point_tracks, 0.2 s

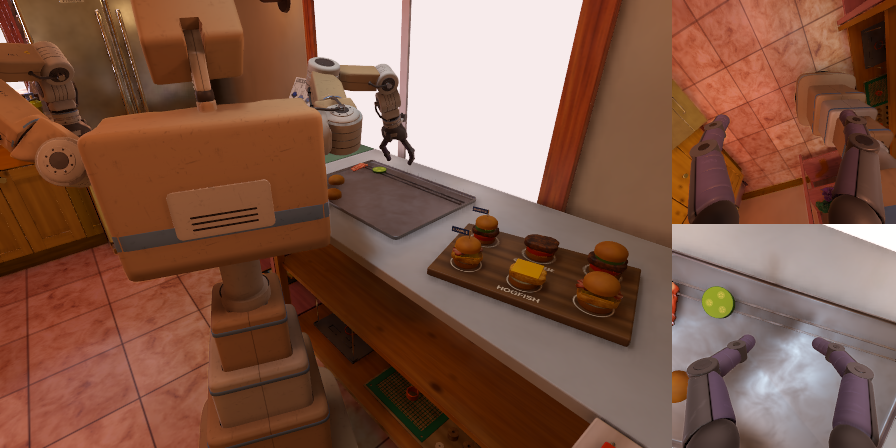R 226 -231 1365, 26 68 68, 79 26 -56, 67, tips 0 -42 146, 0 42 147. L -687 -136 1062, 5 87 48, 97 -17 20, 126, tips 0 75 146, 0 -74 147. Base. Camera 572, -5 -87 -49
0: (392.8, 129.9, 1.283)
1: (387.4, 156.4, 1.389)
2: (408.9, 160.5, 1.340)
3: (0.000, -0.042, 0.146)
4: (0.000, 0.042, 0.147)
10: (72.0, 131.8, 1.004)
11: (116.9, 170.7, 1.077)
12: (59.6, 178.2, 1.048)
13: (0.000, 0.075, 0.146)
14: (0.000, -0.074, 0.147)
base: (0.000, 0.000, 0.000)

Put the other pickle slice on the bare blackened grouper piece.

0: (385.6, 129.0, 1.325)
1: (378.9, 154.9, 1.430)
2: (401.0, 157.8, 1.390)
10: (72.1, 131.8, 1.004)
11: (117.0, 170.7, 1.077)
12: (59.6, 178.1, 1.048)
